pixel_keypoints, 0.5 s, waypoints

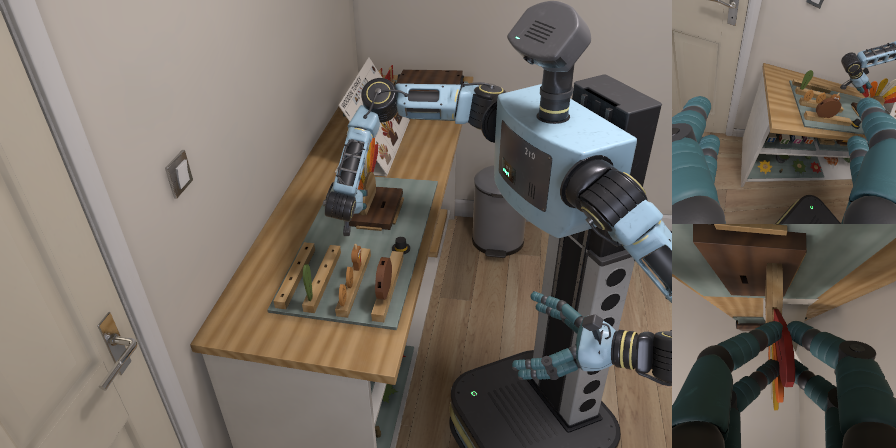R 47 -73 1758, 16 -13 98, -99 0 17, 1, tips 19 -8 131, 19 9 131, -19 7 130, -19 -10 130. L 339 192 1056, -81 -4 59, 38 -80 46, 112, tips 19 66 131, 19 -66 131, -19 -66 131, -19 66 131. Base. Camera 1125, -10 -81 -58

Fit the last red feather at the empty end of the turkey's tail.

R511466509519461508515461508t500510495i500484493m500487493r500513494 L767681500702615500685716500 B500500500
